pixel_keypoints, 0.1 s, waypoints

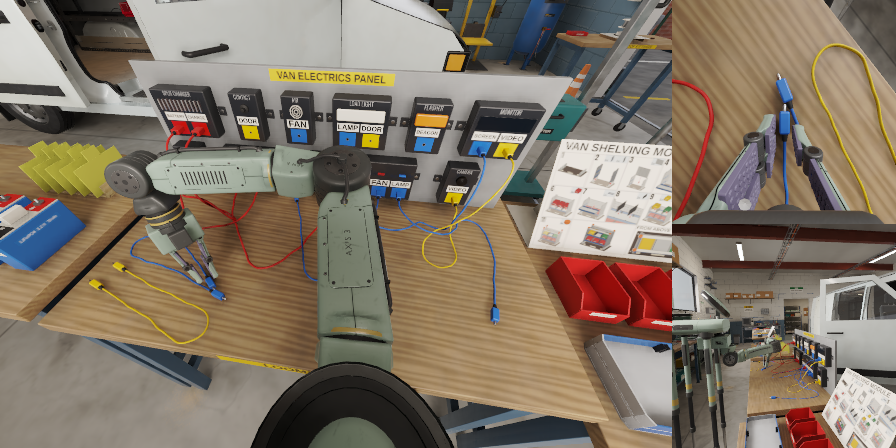R -309 111 574, 17 81 55, -75 48 -46, 19. Base. Head 8 46. Camera 529, 0 -70 -72

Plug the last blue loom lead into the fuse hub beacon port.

R342514512377566512361581513 B500499500 E501499
